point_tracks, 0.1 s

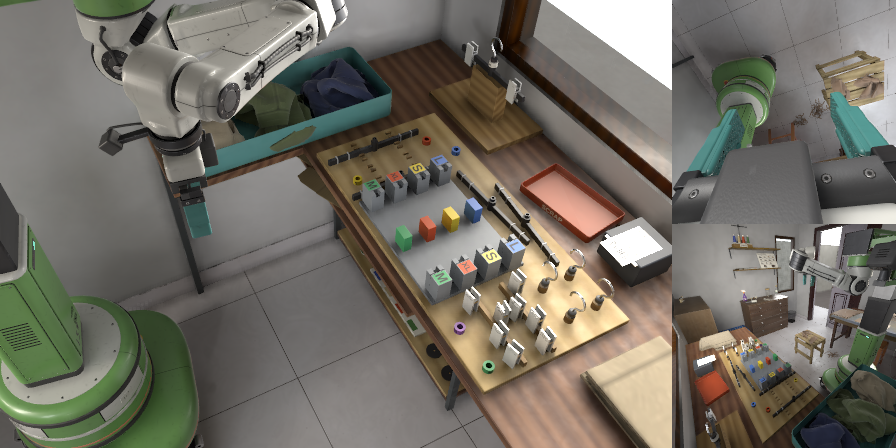R -209 -30 967, 2 66 75, 30 71 -64, 94. Base. Camera 1223, -2 -66 -75
0: (177.8, 141.6, 0.877)
1: (188.1, 177.2, 1.003)
2: (200.3, 230.3, 0.931)
base: (0.000, 0.000, 0.000)

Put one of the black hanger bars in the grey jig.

0: (177.8, 141.5, 0.877)
1: (188.1, 177.1, 1.003)
2: (200.3, 230.2, 0.931)
base: (0.003, -0.004, 0.002)
